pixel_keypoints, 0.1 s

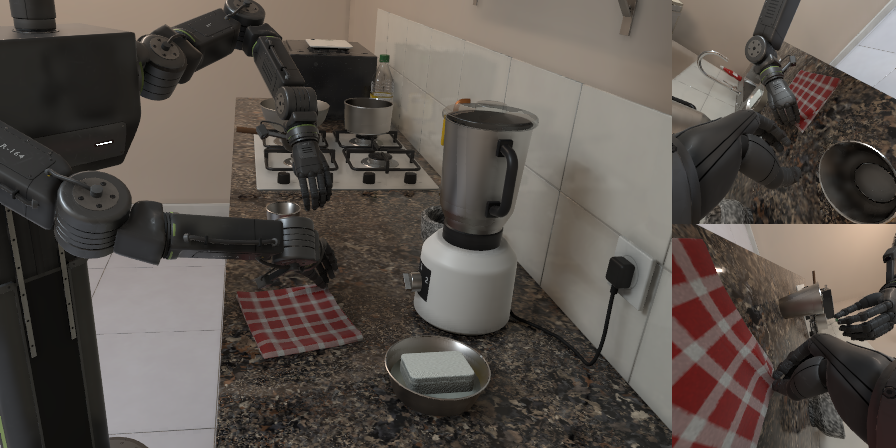R -29 107 1120, 41 70 58, -24 -53 81, 0, tips 12 33 104, 18 45 106, 3 42 106, -11 41 102, -24 44 92. L -57 -45 1208, 8 90 42, -23 -39 89, 30, tips 13 -18 104, 18 -60 105, 4 -61 105, -10 -61 102, -24 -63 92. Camera 569, 5 -92 -40

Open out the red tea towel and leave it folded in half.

R456515498t500505500i500494498m500496499r500498499l501495500 L465379500469457502473472498t500500500i500500500m500500500r500500500l500500500
